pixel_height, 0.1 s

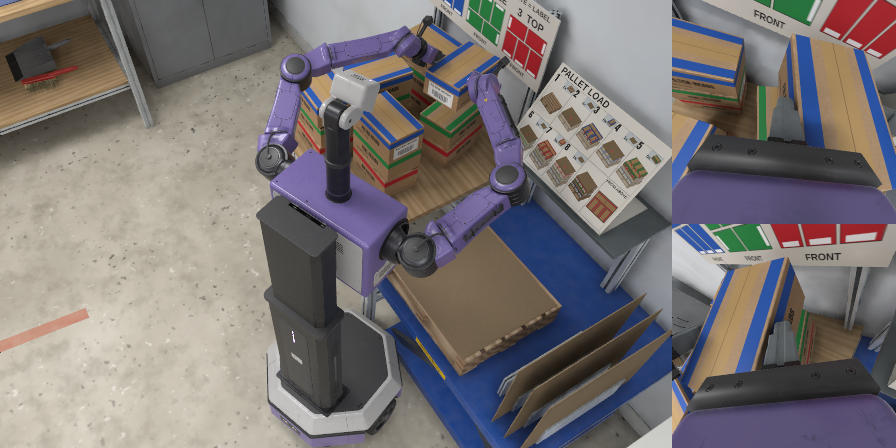R 440 1299 1520, 19 56 81, 87 28 -40, 0. L 325 1299 1635, 69 61 38, 57 -13 -81, 0. Base. Camera 1705, -1 80 60, 100 2 0

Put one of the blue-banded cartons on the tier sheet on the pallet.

R487093407501496499500 L450073406500498497501 B500500500
